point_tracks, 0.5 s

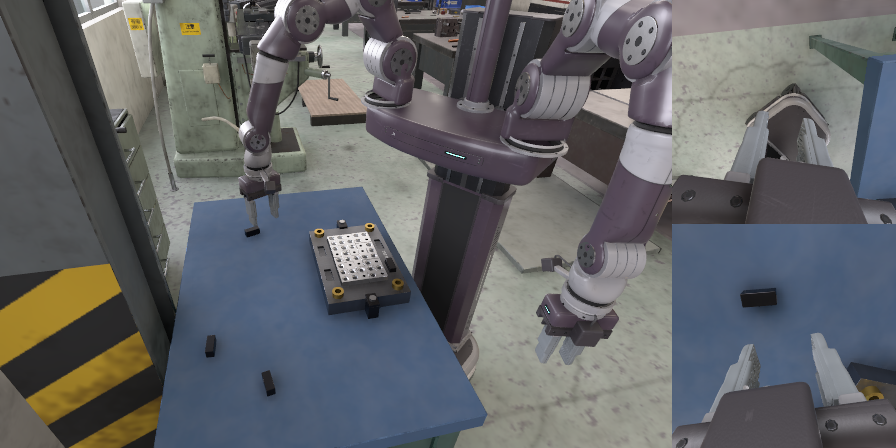R -194 -21 1017, -1 82 57, 79 -34 50, 53. L 384 227 664, -2 82 57, -100 -5 4, 31. Base. Camera 649, 2 -82 -58
0: (258.3, 175.0, 0.949)
1: (250.6, 219.5, 0.999)
2: (274.8, 210.6, 1.036)
10: (580.6, 304.9, 0.595)
11: (538.8, 351.4, 0.665)
12: (568.7, 353.3, 0.663)
base: (0.000, 0.000, 0.000)

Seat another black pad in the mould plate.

0: (244.2, 181.0, 0.982)
1: (236.2, 222.6, 1.036)
2: (261.7, 215.8, 1.065)
10: (580.2, 304.8, 0.595)
11: (538.5, 351.4, 0.665)
12: (568.4, 353.2, 0.663)
